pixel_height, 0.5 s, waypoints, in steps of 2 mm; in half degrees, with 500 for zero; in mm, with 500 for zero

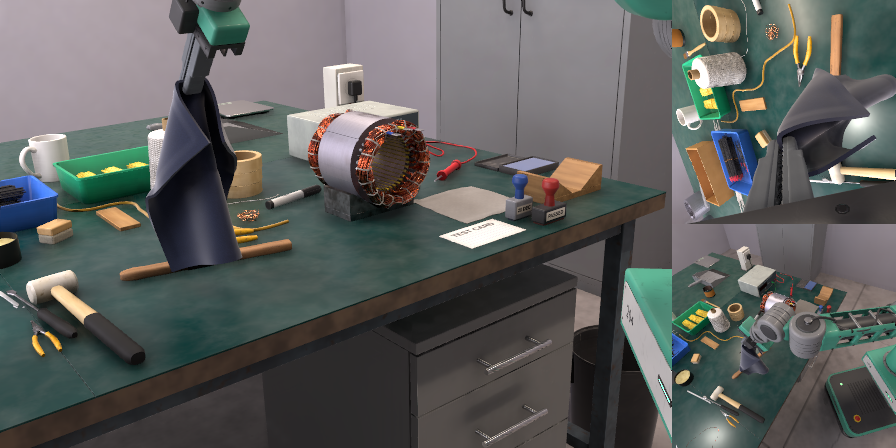R -199 138 993, -37 77 52, 45 64 -63, 3. Camera 1194, -1 33 94, 100 5 0

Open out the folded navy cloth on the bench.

R191080528500500500497
